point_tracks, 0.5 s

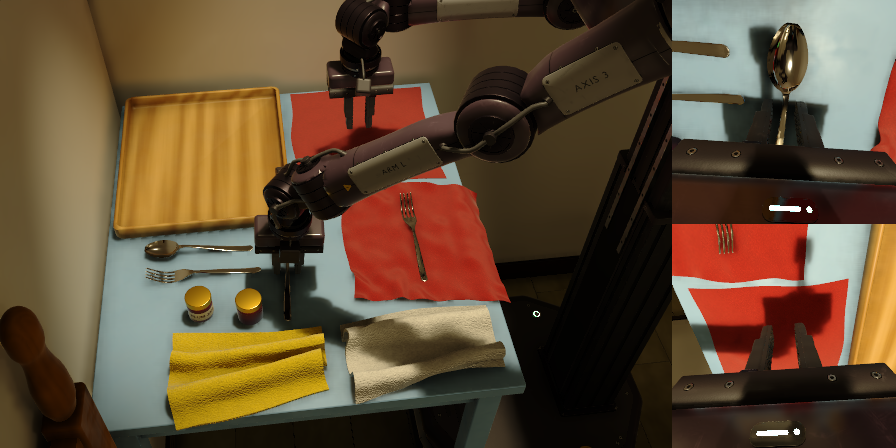R 41 -189 1370, 0 66 75, -99 9 -8, 24. L -83 72 1298, -8 58 81, 99 -1 10, 24. Base. Camera 1039, 0 -66 -75
0: (359.3, 65.4, 1.279)
1: (369.7, 118.3, 1.371)
2: (345.9, 120.2, 1.368)
10: (288.5, 224.5, 1.201)
11: (299.4, 264.8, 1.300)
12: (273.6, 265.1, 1.295)
base: (0.000, 0.000, 0.000)

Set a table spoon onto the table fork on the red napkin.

0: (359.4, 65.3, 1.279)
1: (369.8, 118.2, 1.371)
2: (346.0, 120.2, 1.368)
10: (288.7, 225.0, 1.200)
11: (297.9, 265.3, 1.299)
12: (275.7, 265.6, 1.295)
